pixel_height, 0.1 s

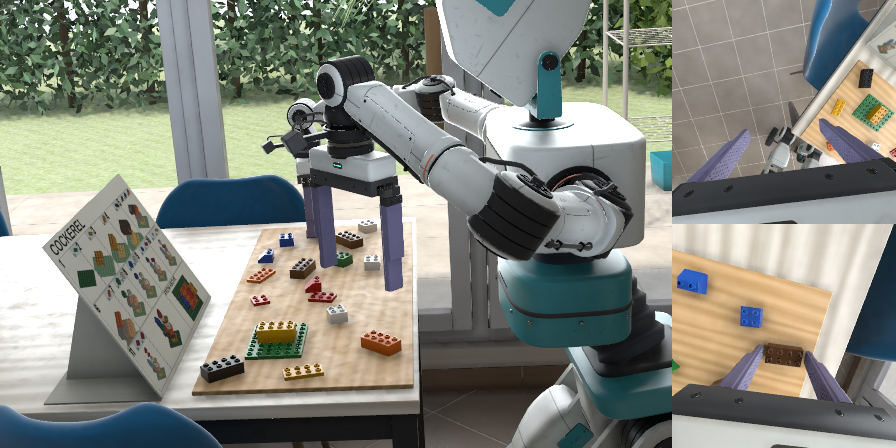R -104 706 2205, 0 100 0, -2 0 100, 76. L -2 486 1311, 1 100 0, -63 1 78, 128. Base. Camera 733, -2 30 95, 100 7 0

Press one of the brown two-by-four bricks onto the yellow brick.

R312225027500500500460 L359268246 B500500500
